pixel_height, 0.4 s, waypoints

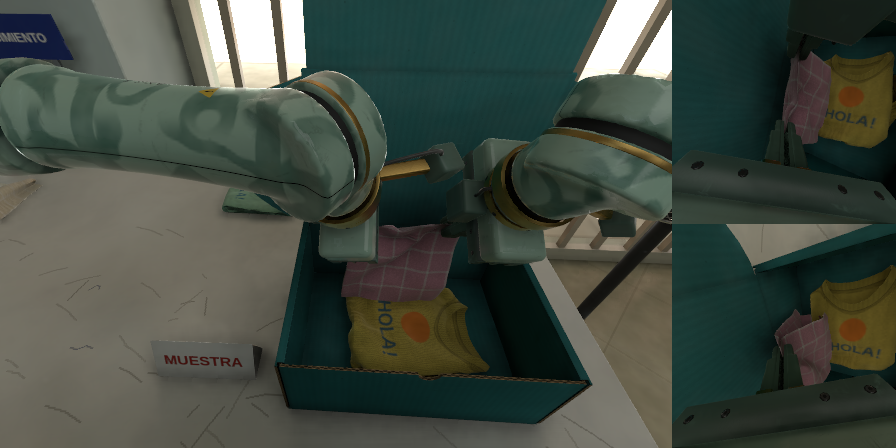R 144 264 288, -11 82 56, -3 56 -82, 3. L 41 266 289, 27 81 53, -5 56 -83, 3. Base. Head 3 42. Camera 428, 0 67 74, 100 0 0

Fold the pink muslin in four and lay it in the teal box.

R451254139490499502497 L367255137491499503497 B500500500
